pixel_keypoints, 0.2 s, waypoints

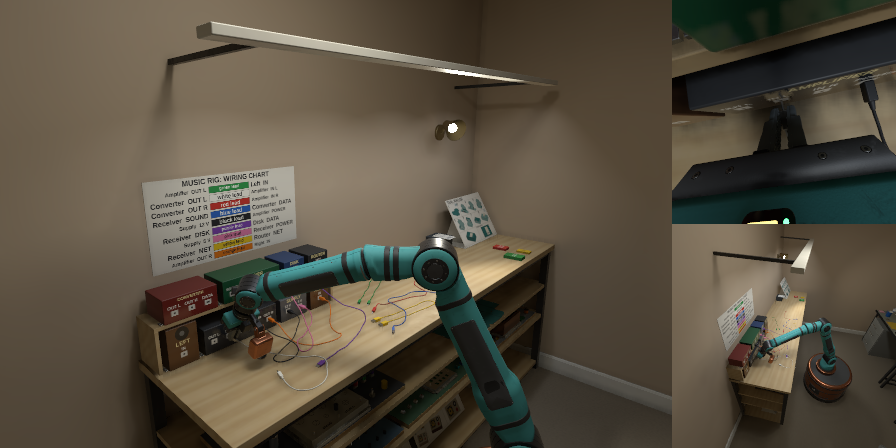R -340 368 1401, -38 73 56, 70 -18 70, 10. Camera 733, -1 -97 -24

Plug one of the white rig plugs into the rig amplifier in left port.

R404630505392664507398661502
